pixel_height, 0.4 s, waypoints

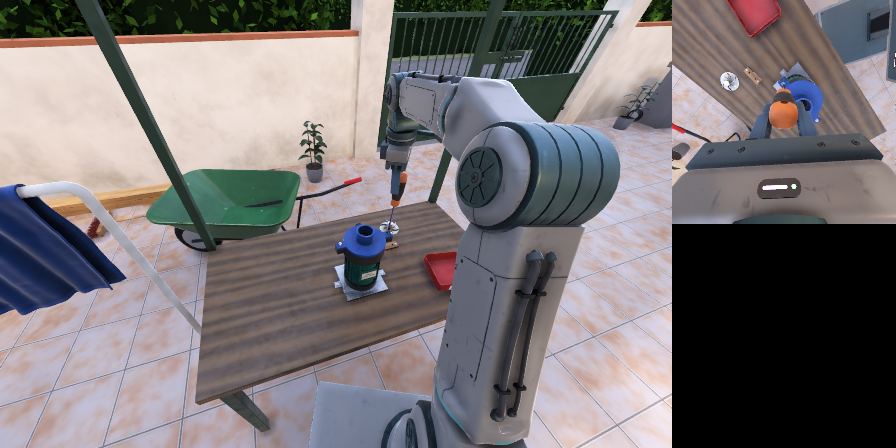R 160 359 547, 7 100 -2, -34 1 -94, 32. Base. Head 7 42. Camera 750, 0 67 74, 100 0 0

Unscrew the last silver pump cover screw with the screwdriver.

R396184392500612502490 E499500
